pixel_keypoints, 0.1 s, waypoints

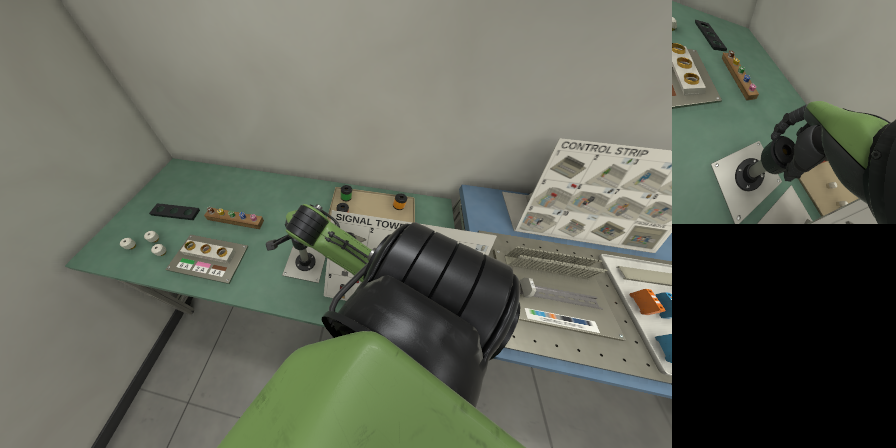R -109 42 670, 0 59 81, -34 -76 55, 17, tips -6 24 124, 35 68 125, 6 45 69, -10 41 62. Base. Head -52 54. Camera 734, 0 -59 -81

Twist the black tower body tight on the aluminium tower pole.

R457482501463524505461514496t515507499i489492497m500500499r500500500 B500500500 E501500
